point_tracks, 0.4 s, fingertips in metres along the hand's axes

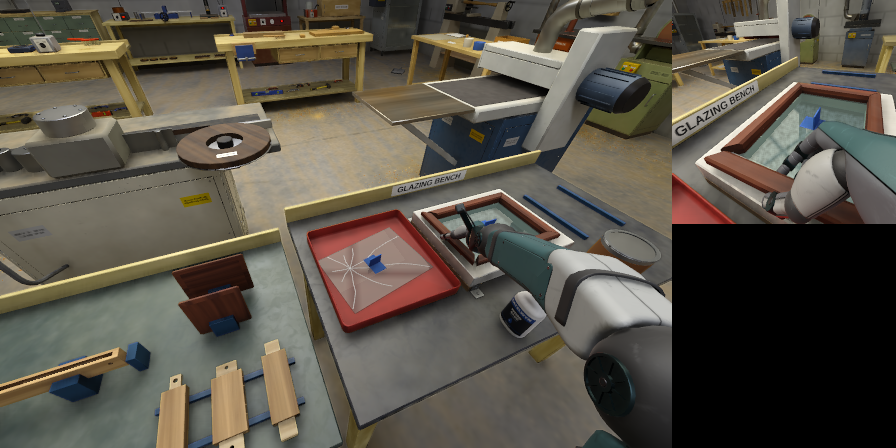R 325 31 762, -42 18 89, 85 -25 46, 11, tips 15 29 125, 15 67 125, 6 43 74. Base. Head 59 43. Camera 622, 0 -73 -68
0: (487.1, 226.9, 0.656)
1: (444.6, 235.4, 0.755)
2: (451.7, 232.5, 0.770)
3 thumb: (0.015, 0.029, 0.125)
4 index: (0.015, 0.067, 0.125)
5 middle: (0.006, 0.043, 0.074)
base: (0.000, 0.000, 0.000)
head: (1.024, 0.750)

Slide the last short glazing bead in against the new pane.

0: (487.3, 226.3, 0.655)
1: (446.0, 234.4, 0.757)
2: (450.5, 232.6, 0.766)
3 thumb: (0.016, 0.045, 0.119)
4 index: (0.017, 0.050, 0.120)
5 middle: (0.006, 0.044, 0.070)
